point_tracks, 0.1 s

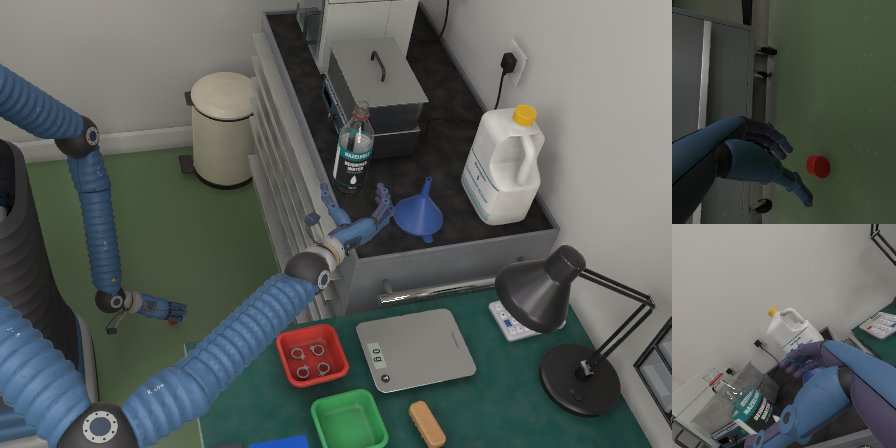R 34 -70 1580, -5 -75 66, 99 4 12, 100, tips 15 -16 141, 23 99 143, 6 99 142, -10 100 137. L -529 275 2398, 15 12 98, -97 -20 17, 56, tips 15 -6 144, 23 -77 142, 6 -77 142, -10 -78 138. Camera 2100, 12 -66 -74
0: (355.6, 233.1, 1.502)
1: (322.5, 187.8, 1.573)
2: (380.1, 190.2, 1.588)
3: (0.015, -0.016, 0.141)
4: (0.023, 0.099, 0.143)
5: (0.006, 0.099, 0.142)
6: (-0.010, 0.100, 0.137)
10: (152.1, 310.3, 2.280)
11: (155.4, 308.1, 2.405)
12: (177.9, 313.3, 2.392)
13: (0.015, -0.006, 0.144)
14: (0.023, -0.077, 0.142)
15: (0.006, -0.077, 0.142)
16: (-0.010, -0.078, 0.138)

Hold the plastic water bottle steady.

0: (355.3, 232.9, 1.501)
1: (322.3, 187.6, 1.573)
2: (379.9, 190.0, 1.587)
3: (0.015, -0.016, 0.142)
5: (0.006, 0.100, 0.142)
10: (148.3, 309.5, 2.282)
11: (155.9, 306.5, 2.408)
12: (176.6, 315.0, 2.387)
13: (0.015, -0.006, 0.143)
14: (0.023, -0.078, 0.142)
15: (0.006, -0.078, 0.142)
16: (-0.010, -0.077, 0.138)
